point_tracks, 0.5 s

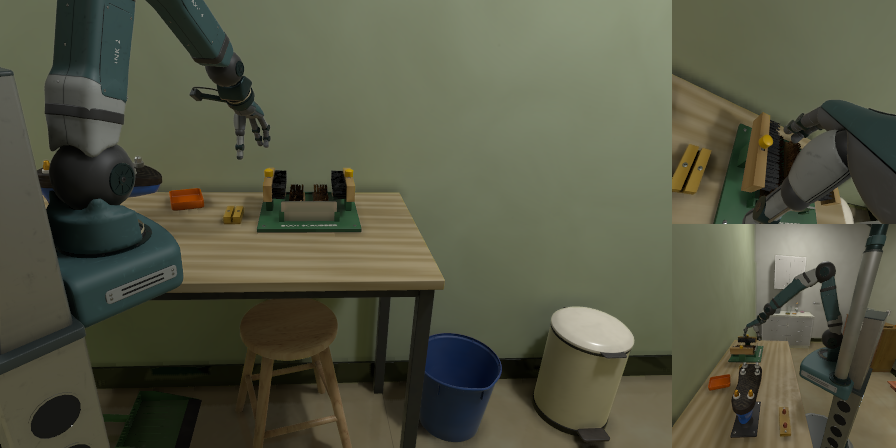R -211 -189 1197, -1 90 43, 33 -41 85, 96, tips 15 -10 124, 21 105 124, 4 104 126. Base. Camera 522, 2 -91 -40
0: (246.9, 98.3, 1.145)
1: (238.7, 153.7, 1.148)
2: (261.3, 140.9, 1.246)
3: (0.015, -0.010, 0.124)
4: (0.021, 0.105, 0.124)
5: (0.004, 0.104, 0.126)
base: (0.000, 0.000, 0.000)

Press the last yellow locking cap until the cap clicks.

0: (236.1, 93.5, 1.093)
1: (227.6, 151.6, 1.097)
2: (252.4, 138.2, 1.195)
3: (0.015, -0.012, 0.123)
4: (0.021, 0.106, 0.124)
5: (0.004, 0.107, 0.125)
